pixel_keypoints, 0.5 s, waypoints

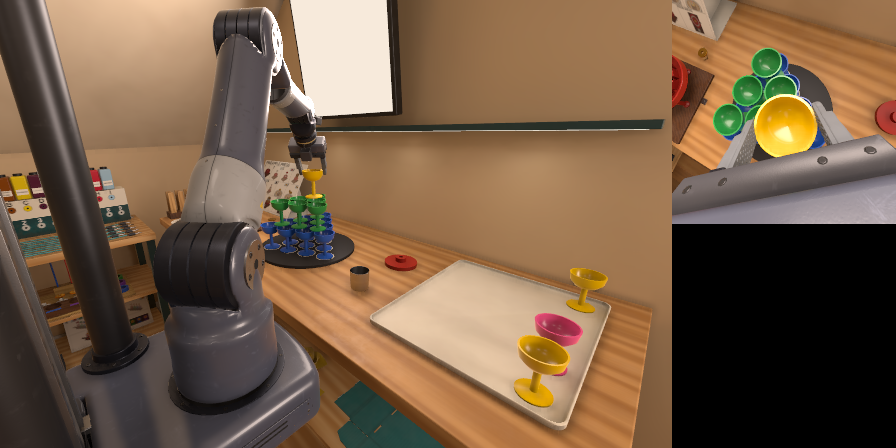R -78 -179 1012, 10 61 78, 99 1 -14, 70. Base. Camera 445, -2 -95 -30

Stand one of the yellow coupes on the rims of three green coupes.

R448374569444416562466416565 B500500500
